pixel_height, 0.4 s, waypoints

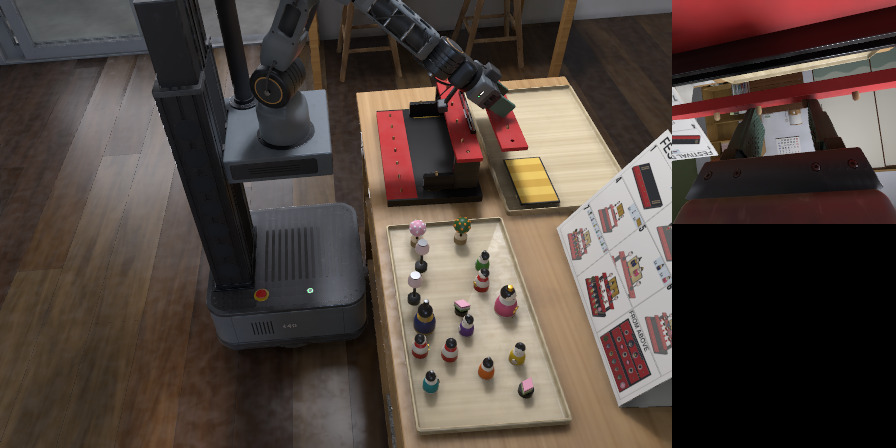R 340 796 1152, 77 64 3, -4 0 100, 55. Base. Camera 962, -4 72 70, 100 6 0

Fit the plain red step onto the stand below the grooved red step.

R443102173500501501490 B500500500
